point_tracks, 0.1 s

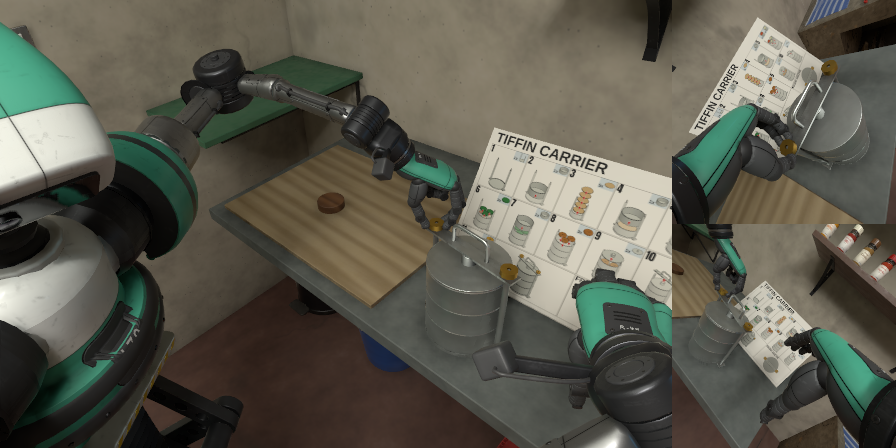R 265 128 499, 23 50 83, 30 -85 43, 96, tips 15 -12 123, 21 106 124, 4 106 125, -13 107 122, -28 104 102. L 174 -5 808, 13 78 61, -99 9 9, 19, tips 15 -30 124, 24 -64 125, 6 -63 125, -10 -42 57, -21 -41 52. Base. Camera 706, -10 -79 -60
0: (609.5, 301.3, 0.399)
1: (576.8, 396.1, 0.474)
2: (584.0, 292.2, 0.524)
3: (0.015, -0.012, 0.123)
4: (0.021, 0.106, 0.124)
5: (0.004, 0.106, 0.125)
6: (-0.013, 0.107, 0.122)
7: (-0.028, 0.104, 0.102)
10: (434.5, 160.9, 0.735)
11: (423.5, 221.3, 0.810)
12: (445.8, 219.2, 0.806)
13: (0.015, -0.030, 0.124)
14: (0.024, -0.064, 0.125)
15: (0.006, -0.063, 0.125)
16: (-0.010, -0.042, 0.057)
17: (-0.021, -0.041, 0.052)
base: (0.000, 0.000, 0.000)

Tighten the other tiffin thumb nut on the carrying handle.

0: (609.4, 301.6, 0.399)
1: (576.8, 396.4, 0.473)
2: (584.0, 292.4, 0.523)
10: (434.2, 160.1, 0.738)
11: (427.9, 219.5, 0.813)
12: (441.7, 220.9, 0.805)
13: (0.015, -0.038, 0.122)
14: (0.023, -0.059, 0.124)
15: (0.006, -0.059, 0.124)
16: (-0.010, -0.042, 0.056)
